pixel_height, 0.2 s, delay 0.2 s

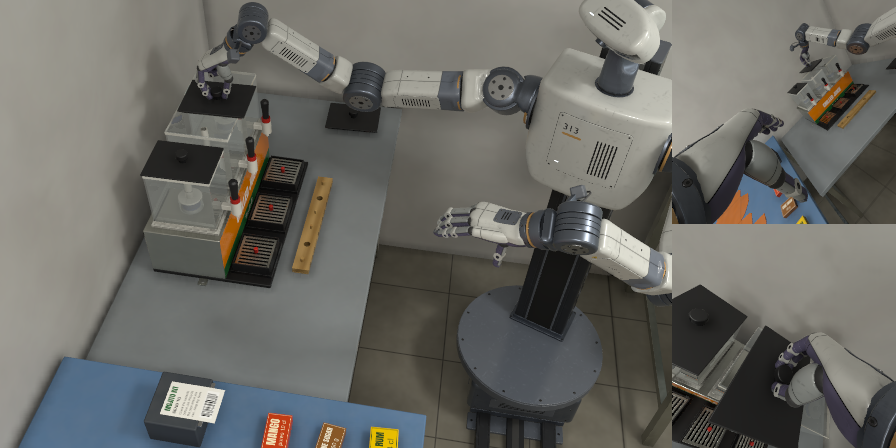R -286 1111 1484, 1 100 -2, -98 2 19, 20, tips 15 29 124, 24 63 126, 6 64 125, -10 43 56, -22 42 51. L 252 1002 898, -31 93 19, 80 36 -48, 96, tips 15 12 123, 21 -106 124, 4 -106 125, -13 -107 122, -28 -104 102. Base. Camera 1527, 0 73 68, 100 -1 0

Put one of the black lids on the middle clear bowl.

R198094403499500502485t501509498i499494499m500497499r500500500l501499501 L471241525 B500500500
